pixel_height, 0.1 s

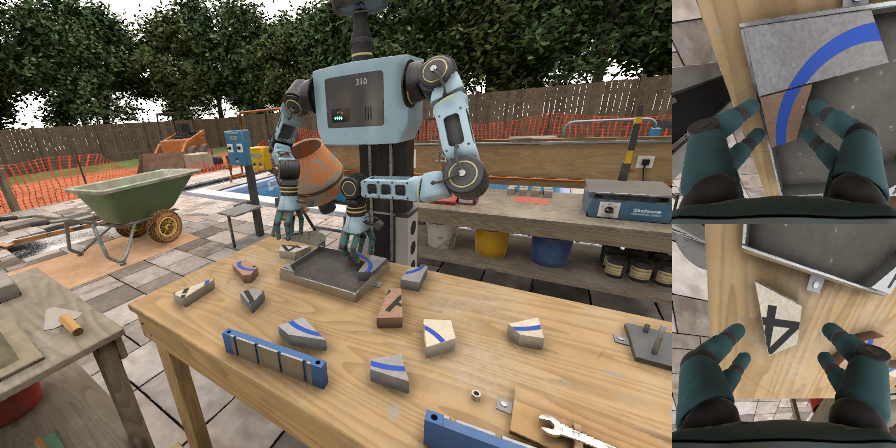R -187 373 991, -8 99 -15, -31 -17 -94, 80, tips 19 -48 131, 19 48 131, -19 48 131, -19 -48 131. L 44 415 875, 1 100 0, -65 0 -76, 49, tips 19 32 130, 19 -33 131, -19 -30 131, -19 29 130. Base. Camera 458, -2 33 94, 100 7 0

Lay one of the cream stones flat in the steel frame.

R289232085500500500501t500500500i500500500m500500500r500500500 L358253043500500500499t500501500i500500500m500498500r500503500 B500500500
